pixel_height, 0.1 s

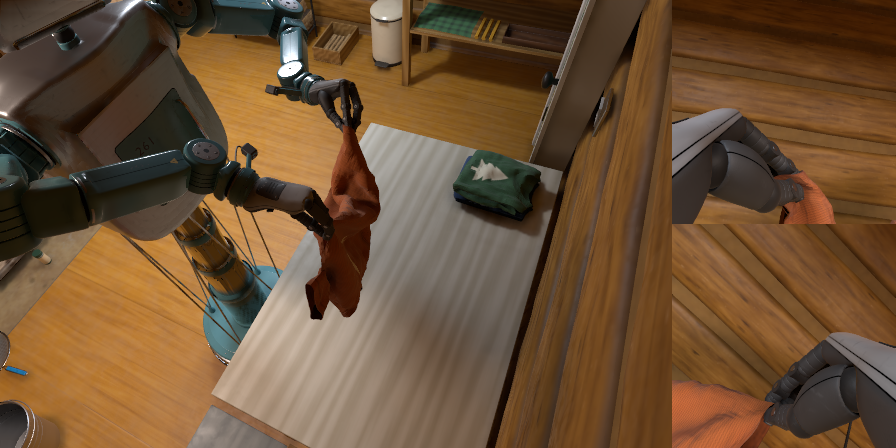R -92 630 406, 47 86 -20, 79 -51 -34, 0, tips 15 38 125, 22 51 126, 6 53 126. L -47 632 651, 27 27 -92, -76 64 -3, 0, tips 14 -38 125, 21 -49 125, 4 -46 125. Base. Camera 1223, -9 83 55, 99 11 0

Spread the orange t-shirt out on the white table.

R322233581499497499500t505537481i496476487m499488493 L350112618514502486500t505462480i497526486m501512493 B500500500
